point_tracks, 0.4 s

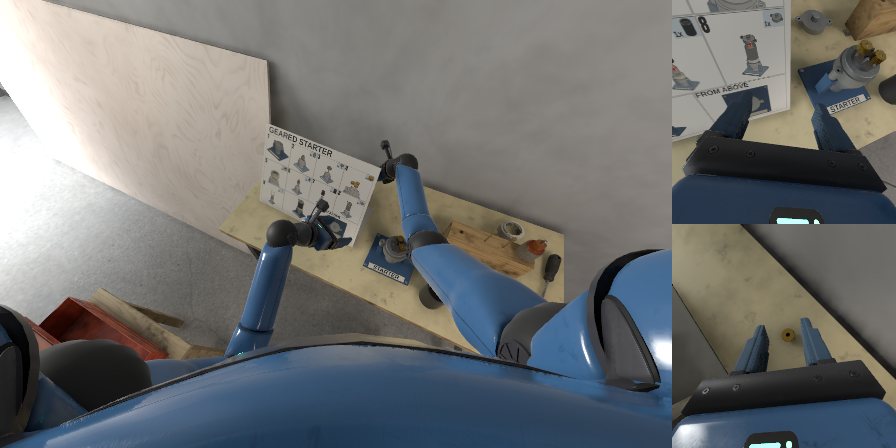R 147 -203 980, -34 -7 94, 85 -45 27, 44. L 7 21 754, 60 -2 80, 58 70 -42, 80. Base. Camera 790, 0 -51 -86
0: (387.3, 168.9, 0.867)
1: (364.8, 176.1, 0.971)
2: (377.7, 169.9, 0.989)
10: (311.1, 232.0, 0.658)
11: (347.0, 241.7, 0.733)
12: (328.2, 218.7, 0.775)
base: (0.000, 0.000, 0.000)

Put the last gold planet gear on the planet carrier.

0: (387.2, 169.2, 0.869)
1: (364.8, 176.3, 0.973)
2: (377.6, 170.1, 0.990)
10: (311.2, 231.9, 0.658)
11: (347.0, 241.6, 0.733)
12: (328.2, 218.7, 0.775)
